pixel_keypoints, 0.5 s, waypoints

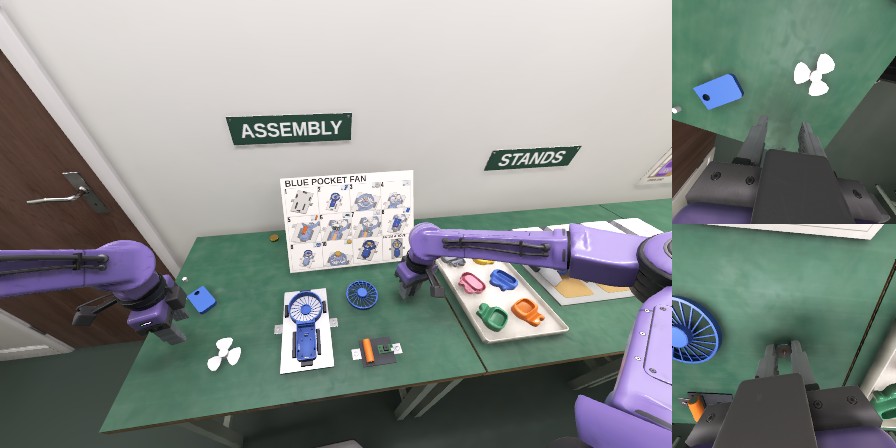R 211 198 654, 0 76 65, 92 -24 29, 22. L -349 228 497, 0 76 65, 34 61 -72, 45. Base. Camera 596, 0 -76 -64

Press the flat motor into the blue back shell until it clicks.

R552544417543590432549587422 L356637524387687545368666498 B500500500
